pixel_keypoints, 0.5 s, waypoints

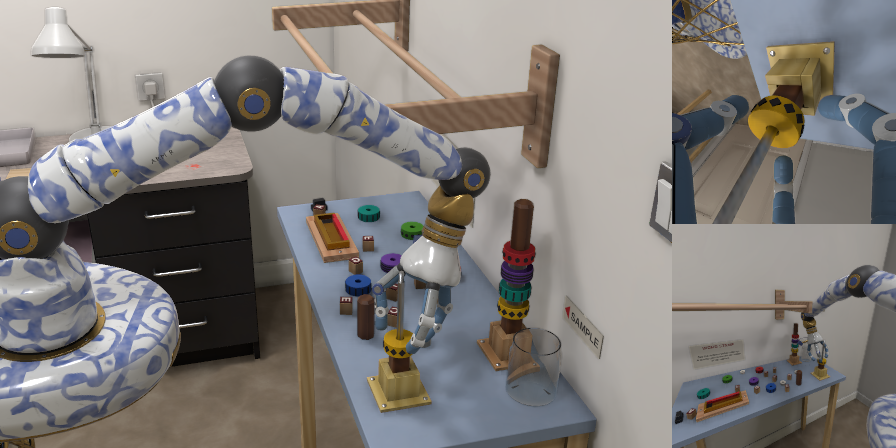R 107 162 1185, -30 93 22, 88 36 -31, 65, tips 0 -40 147, 35 20 147, -35 20 147. Base. Camera 799, -1 -89 -46

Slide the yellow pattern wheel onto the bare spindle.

R597560509545651510598686509t500500500i500500500m499499500 B500500500
